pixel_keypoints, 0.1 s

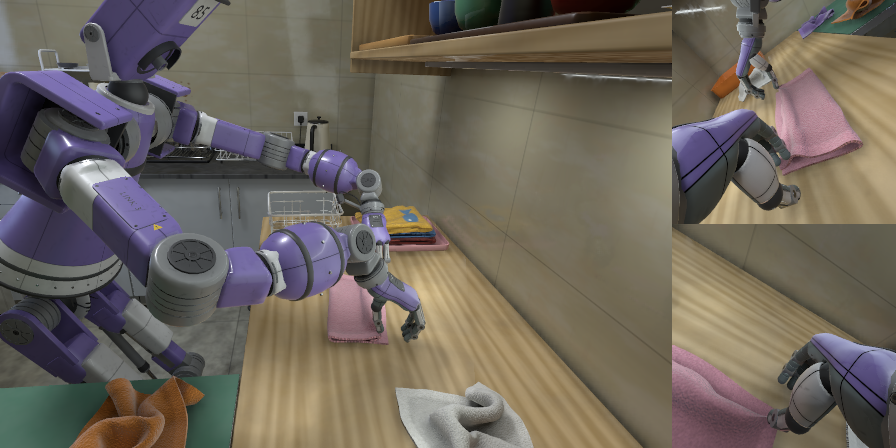R 116 211 792, -7 90 43, 100 6 3, 35, tips 15 22 124, 21 72 125, 4 72 125, -12 72 121. L 89 111 1028, -3 95 32, -17 -32 93, 35, tips 15 -22 124, 21 -72 125, 4 -72 125, -13 -72 122. Base. Camera 528, 4 -92 -38

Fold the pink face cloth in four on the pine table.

R566570481546645484571645484t500500500i500501500m500500500r500500500 L534489500528546506534561500t500501500i500500500m500500500r500500501 B500500500
